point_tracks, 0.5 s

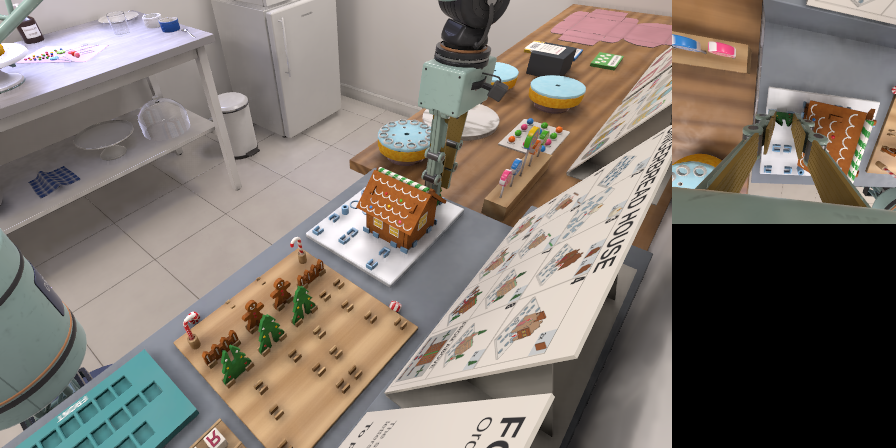R 211 -91 840, -1 79 62, -67 46 -59, 31. Base. Camera 1494, -6 -74 -67
0: (447.6, 124.6, 0.766)
1: (443.5, 174.3, 0.855)
2: (430.8, 184.0, 0.825)
base: (0.000, 0.000, 0.000)

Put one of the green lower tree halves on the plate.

0: (448.1, 124.6, 0.766)
1: (445.3, 172.9, 0.860)
2: (428.8, 185.4, 0.821)
